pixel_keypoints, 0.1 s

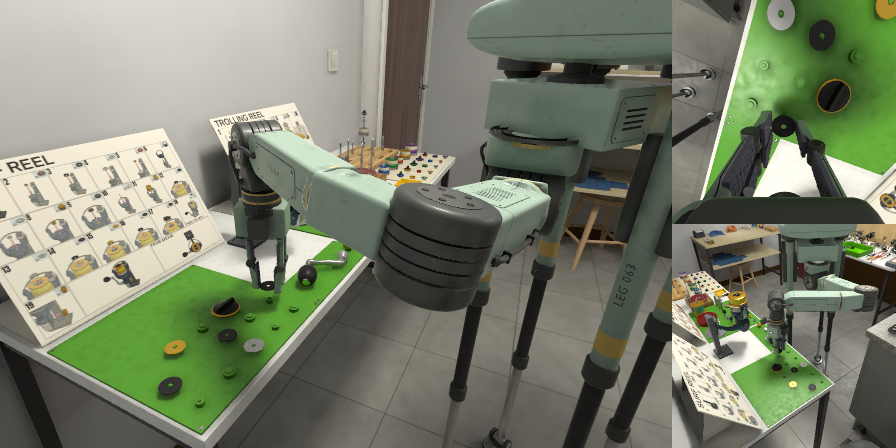R -124 98 711, -1 91 41, -100 -3 5, 30. Base. Camera 431, 1 -91 -41

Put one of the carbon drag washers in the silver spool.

R427445485444540488419539485 B500500500
